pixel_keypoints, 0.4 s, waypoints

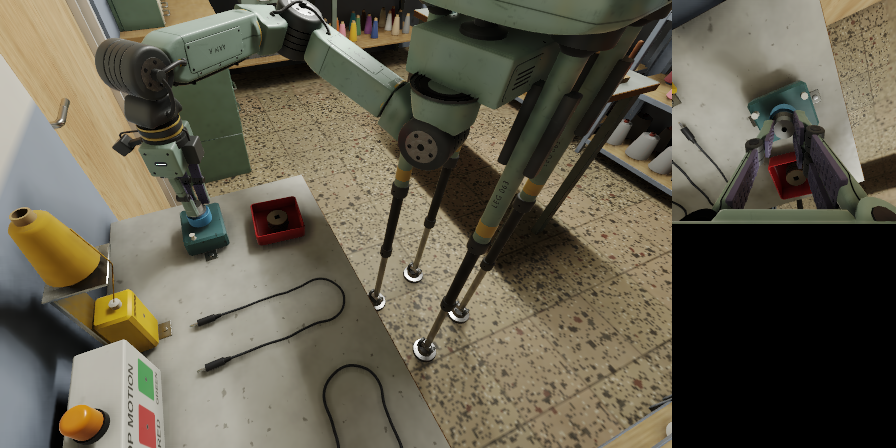R -270 -42 623, -1 67 74, 0 -74 67, 23. Base. Camera 530, 1 -67 -74

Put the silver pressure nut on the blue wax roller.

R336387502349471513366461489 B499500500
